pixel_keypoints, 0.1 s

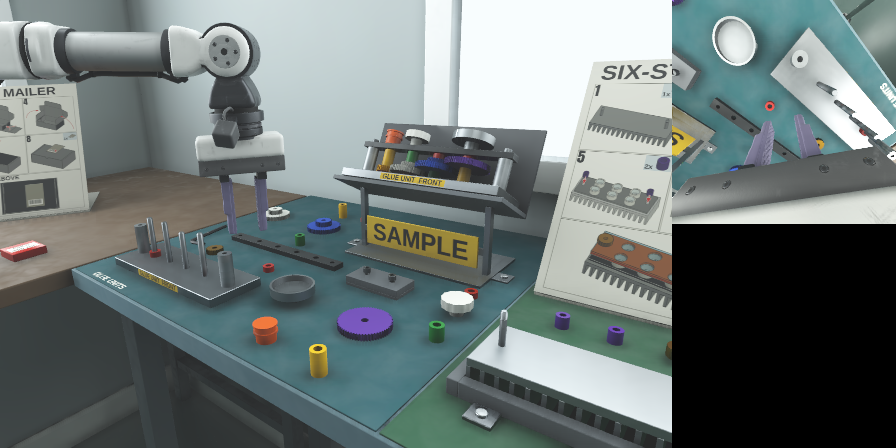R -124 -2 675, 4 95 30, -97 11 -23, 30. Base. Camera 269, -4 -95 -30

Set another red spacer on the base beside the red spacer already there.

R421383498446508498410514498 B500500500
